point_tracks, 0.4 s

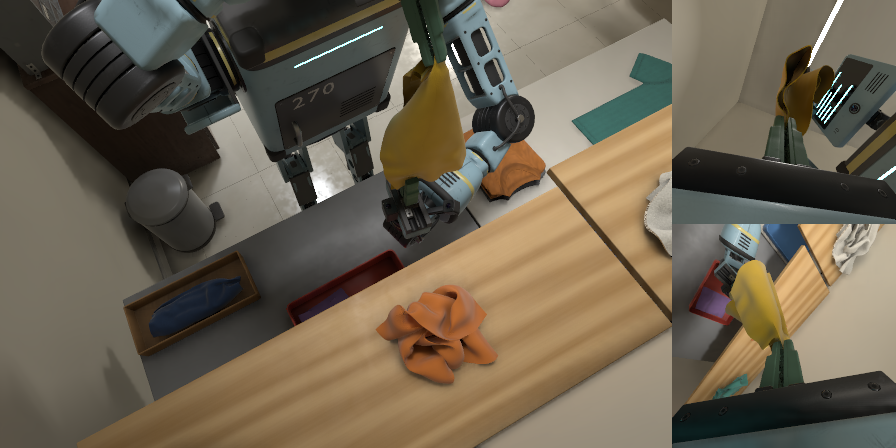R 105 -187 446, 40 71 58, 88 -14 -44, 2. L 118 -69 659, -12 -35 -93, -28 -89 37, 3. Base. Camera 1045, -6 -37 -93
0: (396.9, -76.1, 0.377)
1: (422.2, 52.6, 0.451)
2: (442.6, 45.8, 0.442)
10: (406.2, 208.2, 0.770)
11: (406.8, 173.5, 0.663)
12: (411.7, 185.6, 0.655)
base: (0.000, 0.000, 0.000)

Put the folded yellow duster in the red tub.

0: (356.4, -48.0, 0.365)
1: (391.2, 70.1, 0.452)
2: (411.3, 64.7, 0.441)
10: (419.0, 192.8, 0.766)
11: (406.5, 164.0, 0.659)
12: (412.6, 176.2, 0.651)
